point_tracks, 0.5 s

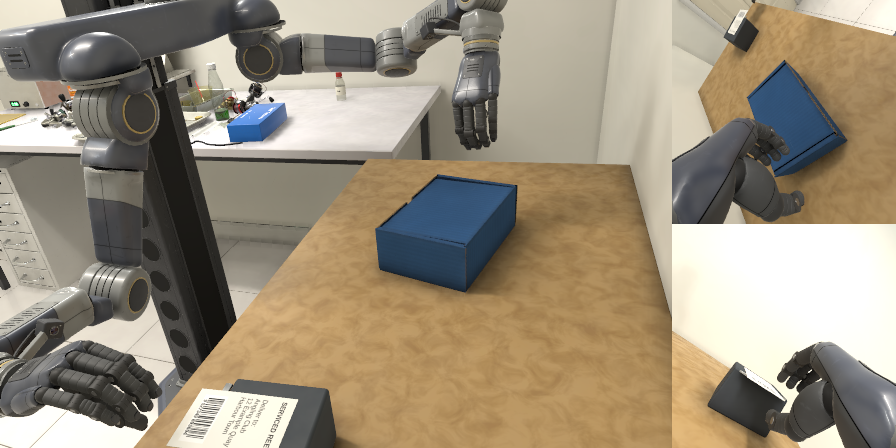R -208 194 551, 88 48 1, 41 -73 -54, 36, tips 15 21 125, 21 72 125, 4 72 126, -13 73 121, -27 75 109. L 255 -165 943, 34 76 55, 47 -64 60, 48, tips 15 -15 125, 21 -78 126, 4 -78 126, -12 -78 122, -27 -81 110. Base. Camera 1246, -12 -88 -46
0: (39.9, 351.0, 0.551)
1: (134.1, 419.3, 0.567)
2: (144.8, 390.6, 0.536)
3: (0.015, 0.021, 0.125)
4: (0.021, 0.072, 0.125)
5: (0.004, 0.072, 0.126)
6: (-0.013, 0.073, 0.121)
7: (-0.027, 0.075, 0.109)
10: (462.4, 70.8, 0.876)
11: (481.4, 122.1, 0.963)
12: (469.9, 142.2, 0.922)
13: (0.015, -0.015, 0.125)
14: (0.021, -0.078, 0.126)
15: (0.004, -0.078, 0.126)
16: (-0.012, -0.078, 0.122)
17: (-0.027, -0.081, 0.110)
base: (0.000, 0.000, 0.000)

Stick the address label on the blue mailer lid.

0: (86.0, 357.7, 0.543)
1: (180.0, 426.6, 0.559)
2: (193.6, 398.0, 0.529)
4: (0.022, 0.073, 0.125)
5: (0.004, 0.073, 0.126)
6: (-0.013, 0.074, 0.121)
10: (462.4, 70.9, 0.876)
11: (481.4, 122.2, 0.963)
12: (469.9, 142.3, 0.922)
13: (0.016, -0.016, 0.124)
17: (-0.027, -0.081, 0.109)
